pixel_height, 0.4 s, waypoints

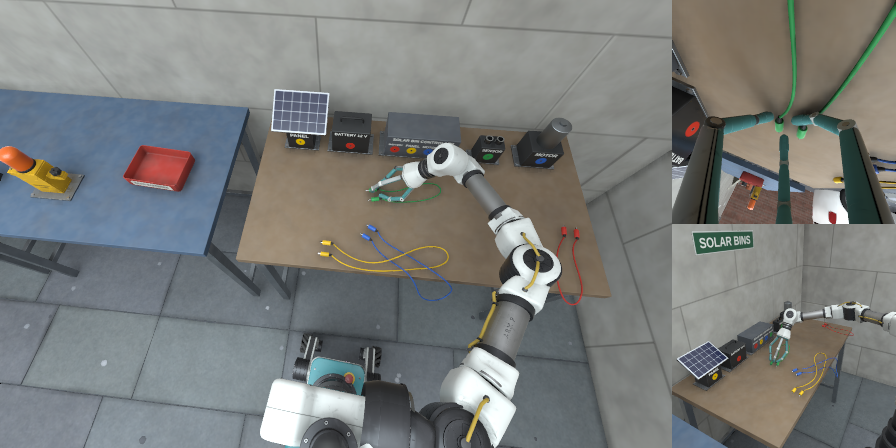R 150 930 568, -57 81 14, -24 1 -97, 32, tips 0 -25 200, 14 11 197, -21 12 200. Base. Camera 947, 0 91 42, 100 0 0

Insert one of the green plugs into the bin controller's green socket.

R377191005500500500481t500513500i495493503m511493500 B500500500
